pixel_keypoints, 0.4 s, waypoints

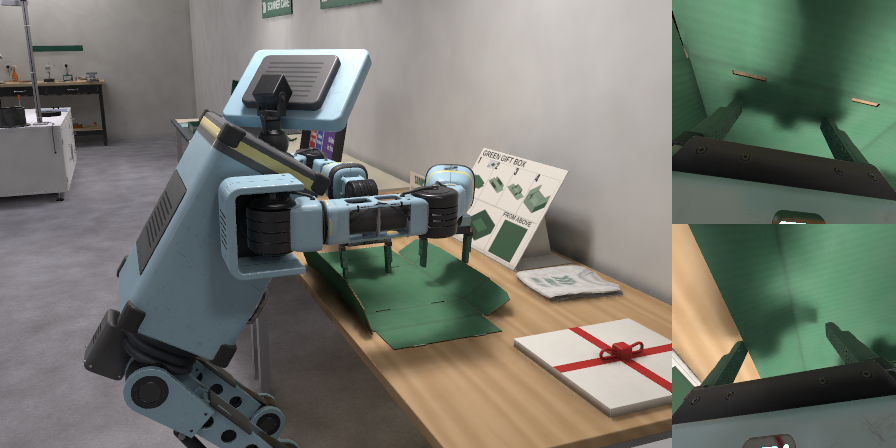R 279 92 1665, -2 96 27, -95 7 -31, 110. L 83 125 1710, 8 99 7, 95 -10 30, 110. Base. Camera 1404, -1 -96 -27

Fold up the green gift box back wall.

R612495507631559507587564506 L527510502553572503505581501
